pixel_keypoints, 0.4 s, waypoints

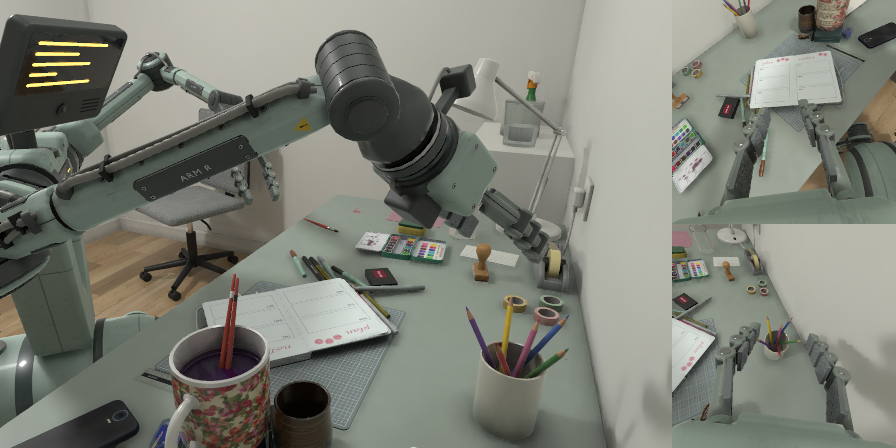R 165 10 470, 62 42 66, 60 29 -75, 70. L -153 -64 926, 38 84 -39, -86 16 -48, 45. Camera 452, 2 -94 -35

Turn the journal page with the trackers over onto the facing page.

R604428499624495500699535500 L405380503402453496443444508
